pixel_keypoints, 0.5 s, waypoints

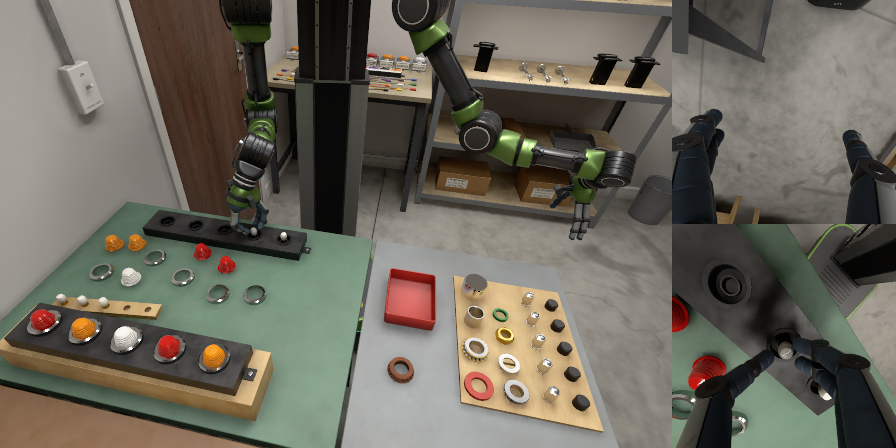R -241 9 1058, 4 72 70, 72 -51 48, 21, tips 0 -19 145, 12 19 147, -12 19 147. L 705 -15 1136, -3 76 65, -1 -65 76, 126, tips 0 75 145, 12 -74 147, -12 -74 147. Camera 761, 3 -76 -65

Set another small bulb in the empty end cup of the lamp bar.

R389455462390512460407499467t500493500i500507500m500507500 L744443500
